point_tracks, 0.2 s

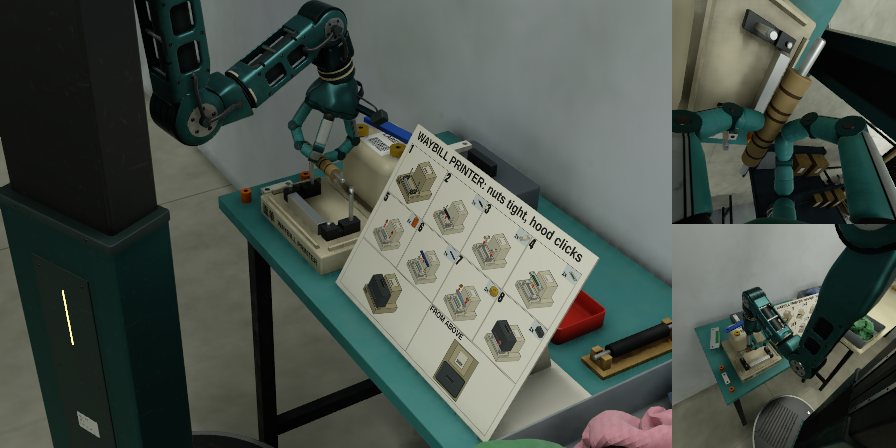R -42 -109 1680, -33 88 35, -82 -8 -57, 12, tips 0 -30 137, 6 3 136, -6 3 135. Base. Camera 994, 0 -83 -55
0: (333.7, 94.5, 1.638)
1: (318.3, 160.4, 1.689)
2: (302.6, 158.1, 1.670)
3: (0.000, -0.030, 0.137)
4: (0.006, 0.003, 0.136)
5: (-0.006, 0.003, 0.135)
base: (0.000, 0.000, 0.000)

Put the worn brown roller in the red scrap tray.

0: (333.8, 90.8, 1.634)
1: (317.6, 156.8, 1.684)
2: (303.3, 154.7, 1.667)
3: (0.000, -0.018, 0.131)
4: (-0.009, -0.006, 0.121)
5: (0.009, -0.005, 0.122)
